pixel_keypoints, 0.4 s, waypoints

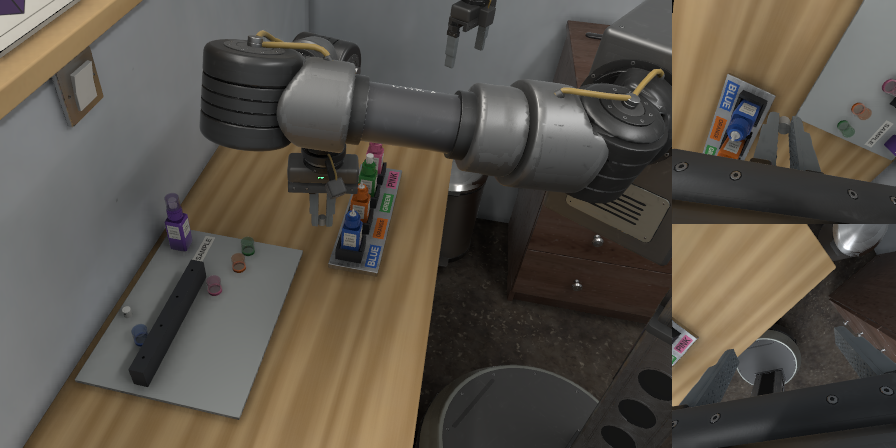R 292 -387 1323, -3 73 68, 68 -49 55, 110. L -24 -11 1002, -3 73 68, -100 -2 -3, 13. Base. Camera 815, 3 -73 -68

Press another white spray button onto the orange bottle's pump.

R637165500 L521340553510425550524426549 B500500500
